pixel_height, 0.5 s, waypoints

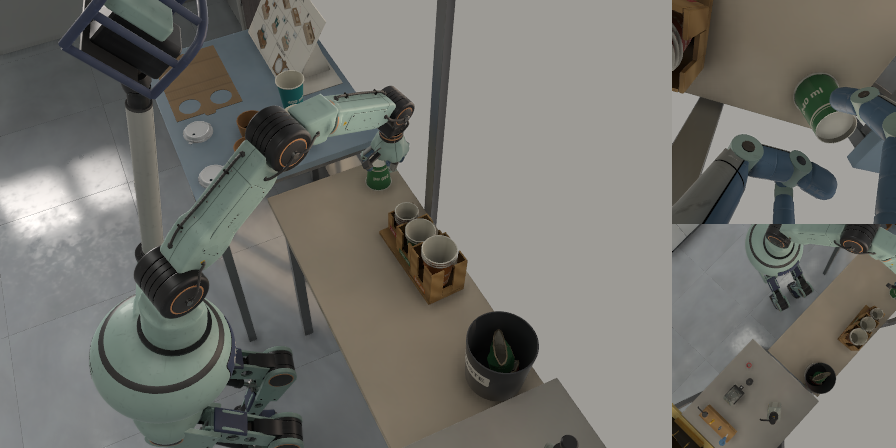R 59 1310 1246, -4 99 15, -30 -15 94, 68, tips 0 29 103, 42 25 147, -43 24 147. Base. Camera 1437, -5 77 63, 100 6 0

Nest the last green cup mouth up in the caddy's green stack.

R379161097544504513499t500500500i500500500m500500500 B500500500
